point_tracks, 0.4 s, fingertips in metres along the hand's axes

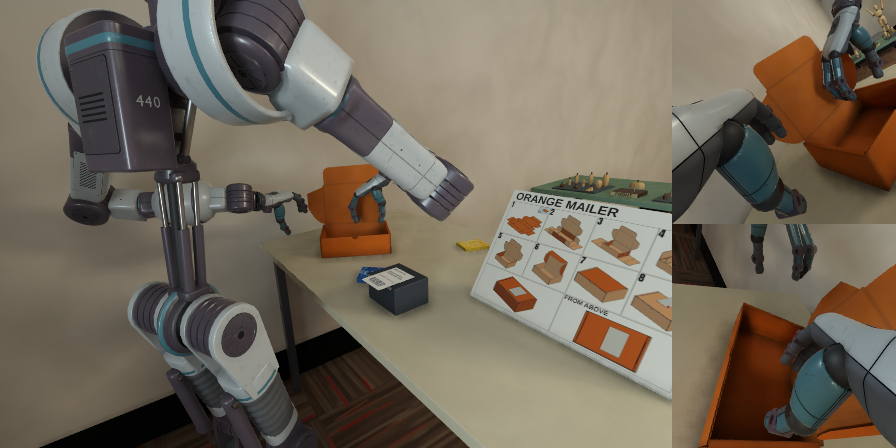R 122 -22 1280, 9 95 30, -93 -3 36, 71, tips 21 12 153, 30 104 155, 6 104 154. L -151 -17 1260, 36 66 66, -46 74 -48, 87, tips 21 -4 154, 30 -111 155, 6 -111 154. Base. Camera 481, -9 -95 -29
0: (365.8, 185.7, 1.244)
1: (379.6, 217.4, 1.263)
2: (356.0, 216.9, 1.296)
3 thumb: (0.021, 0.012, 0.153)
4 index: (0.030, 0.104, 0.155)
5 middle: (0.006, 0.104, 0.154)
10: (278.8, 195.2, 1.180)
11: (286.4, 229.2, 1.234)
12: (301.5, 207.8, 1.286)
13 thumb: (0.021, -0.004, 0.154)
14 index: (0.030, -0.111, 0.155)
15 middle: (0.006, -0.111, 0.154)
base: (0.000, 0.000, 0.000)

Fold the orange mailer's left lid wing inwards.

0: (363.6, 198.1, 1.257)
1: (377.0, 230.0, 1.271)
2: (354.3, 227.8, 1.316)
3 thumb: (0.021, 0.011, 0.153)
4 index: (0.030, 0.105, 0.155)
5 middle: (0.006, 0.106, 0.154)
10: (278.5, 195.6, 1.181)
11: (286.2, 229.6, 1.234)
12: (301.4, 208.3, 1.286)
